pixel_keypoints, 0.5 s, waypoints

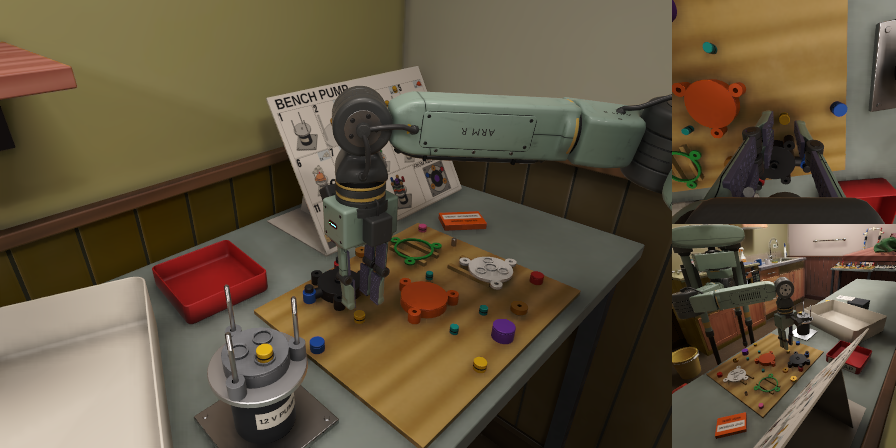R 34 95 655, 2 88 47, -84 27 -46, 27. Base. Camera 1237, -2 -88 -47

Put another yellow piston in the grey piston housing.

R522513520 B500500500
